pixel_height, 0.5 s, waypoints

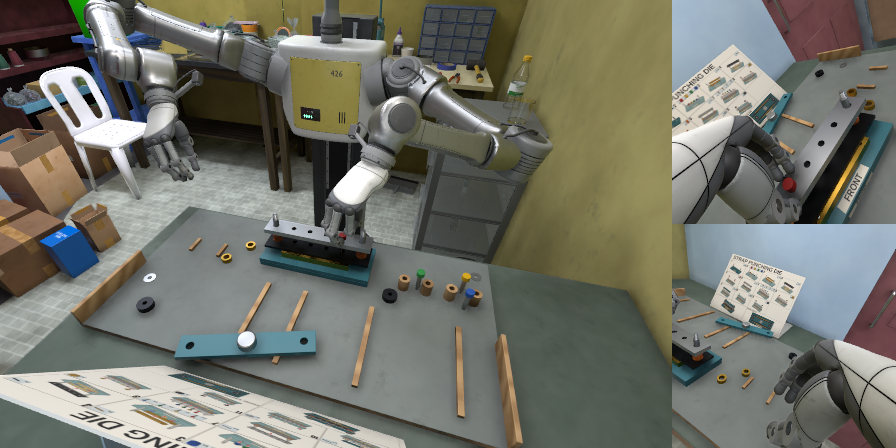R -328 365 644, 33 94 -9, -11 -6 -99, 31, tips 15 27 134, 26 75 135, 7 74 136, -11 43 71. L 22 413 487, -3 100 -1, 65 3 76, 28, tips 15 -26 134, 26 -70 135, 6 -71 135, -11 -44 70. Base. Camera 517, 1 63 78, 100 -2 0

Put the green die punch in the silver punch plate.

R189169152500500500501t500500500i500500500m500500500r500500500 L343225120500500500492t501491500i499502500m500503499r500500500 B500500500
